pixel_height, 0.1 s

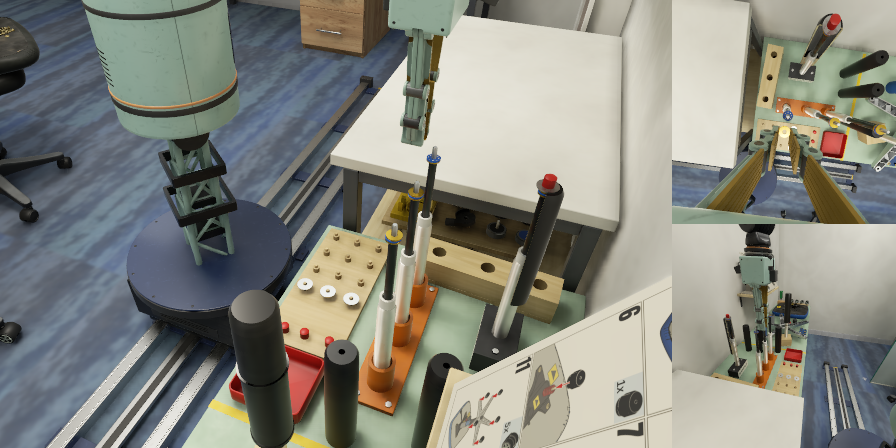R 123 406 703, 0 100 1, -38 1 -92, 20. Base. Camera 799, 0 65 76, 100 0 0

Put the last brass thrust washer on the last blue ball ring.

R431129392499500499494 B500500500
